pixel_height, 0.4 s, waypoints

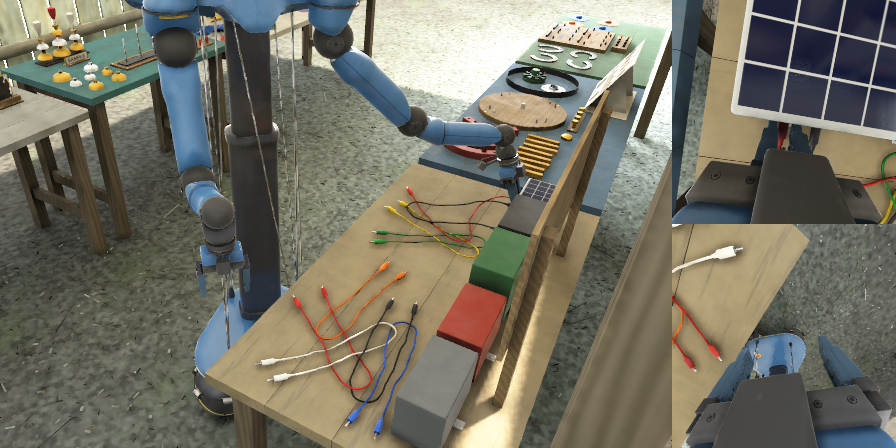R -241 947 1076, 0 100 0, -96 0 -27, 94. L 648 1020 1661, 33 92 -20, -50 0 -87, 19. Base. Camera 1079, 2 57 82, 100 -4 0

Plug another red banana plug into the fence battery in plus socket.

R224287132 L515195062500500500511 B500500500
